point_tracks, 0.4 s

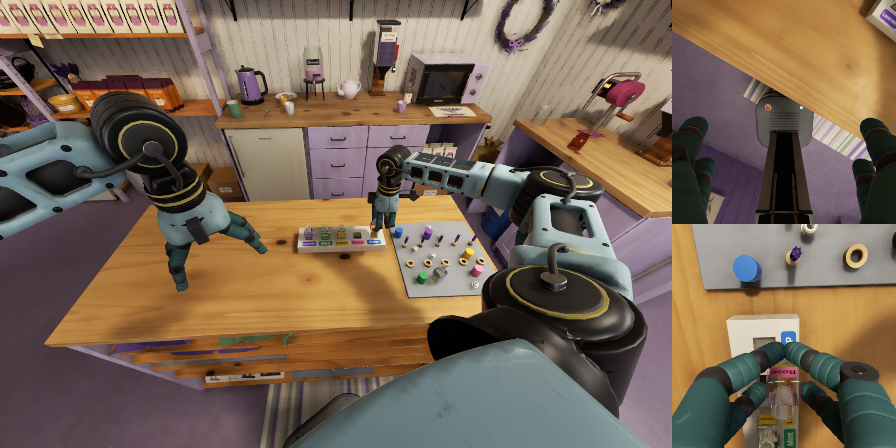R 144 -1 713, 0 69 72, 2 72 -69, 0, tips 19 -6 131, 19 7 130, -19 20 131, -19 -21 131. L -200 58 390, 0 68 73, 84 -39 37, 112, tips 19 66 131, 19 -66 131, -19 -66 131, -19 66 131. Head -33 47. Camera 637, 0 -68 -73
0: (386.3, 193.0, 0.627)
1: (379.7, 220.5, 0.720)
2: (380.7, 225.1, 0.706)
3: (0.019, -0.006, 0.131)
4: (0.019, 0.007, 0.130)
5: (-0.019, 0.020, 0.131)
6: (-0.019, -0.021, 0.131)
10: (187.1, 205.4, 0.302)
11: (256.7, 240.4, 0.415)
12: (178.4, 274.6, 0.365)
13: (0.019, 0.066, 0.131)
14: (0.019, -0.066, 0.131)
15: (-0.019, -0.066, 0.131)
16: (-0.019, 0.066, 0.131)
head: (-0.575, 0.821)

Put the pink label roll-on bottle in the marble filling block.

0: (367.1, 192.4, 0.653)
1: (363.2, 218.7, 0.747)
2: (363.9, 223.1, 0.733)
3: (0.019, -0.004, 0.130)
4: (0.019, 0.004, 0.130)
5: (-0.019, 0.016, 0.130)
6: (-0.019, -0.016, 0.130)
10: (187.1, 205.5, 0.302)
11: (256.7, 240.4, 0.415)
12: (178.4, 274.8, 0.365)
